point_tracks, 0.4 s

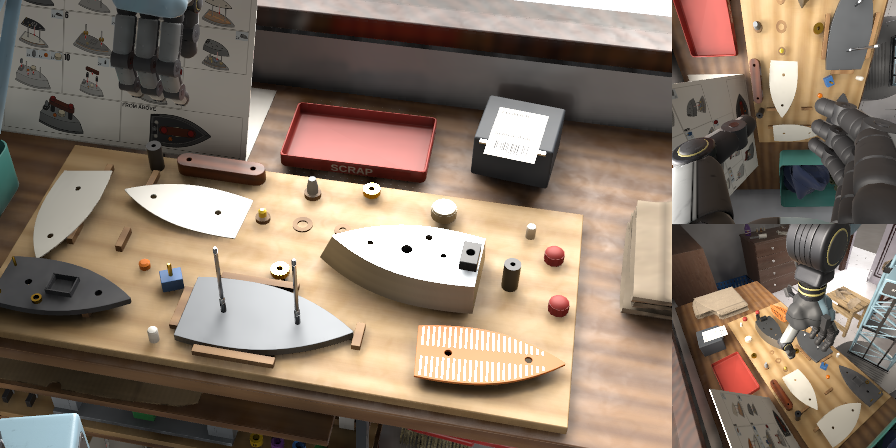R -213 -207 1352, 1 71 71, -28 68 -68, 74, tips 0 -49 176, 30 47 178, 0 47 178, -30 47 178. Base. Camera 1088, -2 -71 -71
0: (159.4, -16.1, 1.268)
1: (185.1, 43.7, 1.384)
2: (157.2, 85.1, 1.321)
3: (0.000, -0.049, 0.176)
4: (0.030, 0.047, 0.178)
5: (0.000, 0.047, 0.178)
6: (-0.030, 0.047, 0.178)
base: (0.000, 0.000, 0.000)

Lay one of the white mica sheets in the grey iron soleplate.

0: (160.9, -9.4, 1.274)
1: (186.4, 49.3, 1.391)
2: (158.4, 91.2, 1.327)
3: (0.000, -0.050, 0.176)
4: (0.030, 0.048, 0.178)
5: (0.000, 0.048, 0.178)
6: (-0.030, 0.048, 0.178)
